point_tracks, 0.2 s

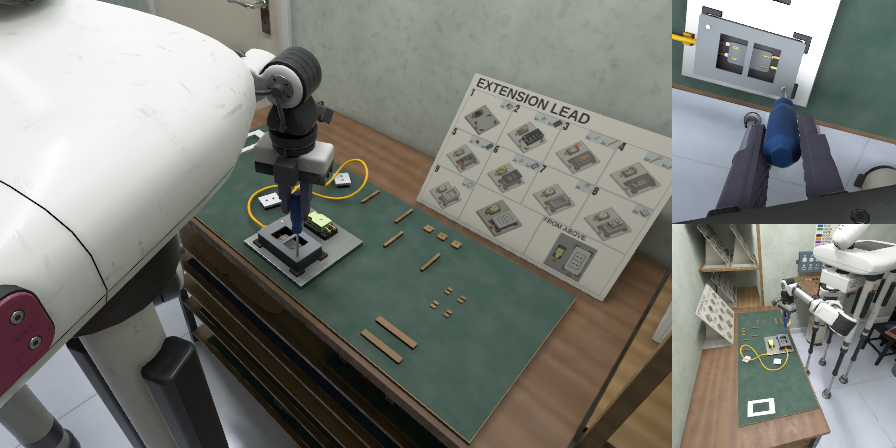R -66 -28 744, -3 73 68, 96 21 -18, 22. Base. Camera 636, 2 -76 -65
0: (292.9, 144.1, 0.663)
1: (283.2, 203.4, 0.748)
2: (307.0, 208.6, 0.741)
base: (0.000, 0.000, 0.000)

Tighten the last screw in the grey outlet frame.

0: (292.2, 147.4, 0.669)
1: (288.6, 204.1, 0.758)
2: (300.9, 213.8, 0.741)
